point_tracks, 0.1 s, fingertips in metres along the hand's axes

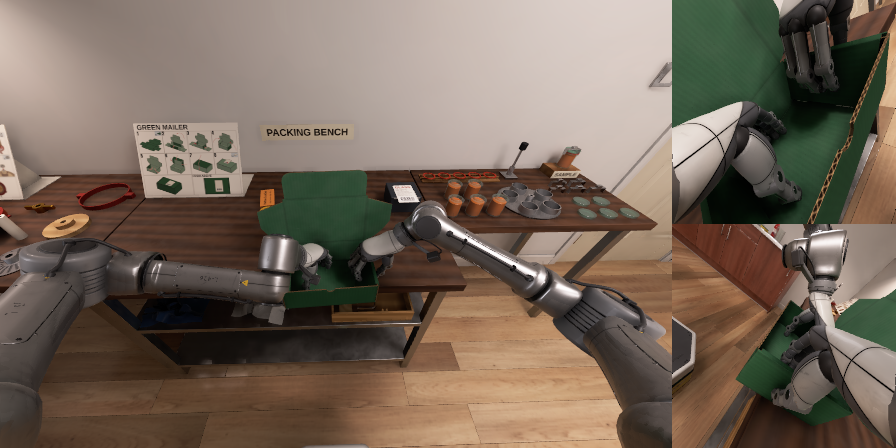R 91 144 683, -13 75 65, -99 -4 -15, 31, tips 15 29 133, 25 76 135, 7 77 135, -11 76 131. L -55 155 715, 0 74 67, -47 59 -65, 83, tips 11 -2 134, 25 -101 136, 7 -102 136, -12 -102 132. Base. Camera 1387, 0 -75 -66
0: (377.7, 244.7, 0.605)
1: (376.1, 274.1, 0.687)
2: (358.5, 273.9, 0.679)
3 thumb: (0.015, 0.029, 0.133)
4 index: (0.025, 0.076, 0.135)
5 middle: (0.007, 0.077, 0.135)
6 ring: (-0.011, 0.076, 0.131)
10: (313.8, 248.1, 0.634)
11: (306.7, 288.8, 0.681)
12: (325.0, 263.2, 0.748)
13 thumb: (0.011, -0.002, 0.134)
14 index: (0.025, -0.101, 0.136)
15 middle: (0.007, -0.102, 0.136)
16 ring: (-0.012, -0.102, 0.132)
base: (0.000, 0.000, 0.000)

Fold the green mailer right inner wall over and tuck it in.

0: (377.6, 245.0, 0.605)
1: (373.9, 274.4, 0.686)
2: (361.3, 274.3, 0.681)
3 thumb: (0.016, 0.040, 0.131)
4 index: (0.025, 0.068, 0.134)
5 middle: (0.007, 0.073, 0.134)
6 ring: (-0.011, 0.075, 0.131)
10: (313.1, 249.8, 0.638)
11: (305.8, 290.6, 0.683)
12: (324.5, 264.5, 0.752)
13 thumb: (0.011, 0.001, 0.134)
14 index: (0.025, -0.102, 0.136)
15 middle: (0.006, -0.102, 0.136)
16 ring: (-0.012, -0.102, 0.131)
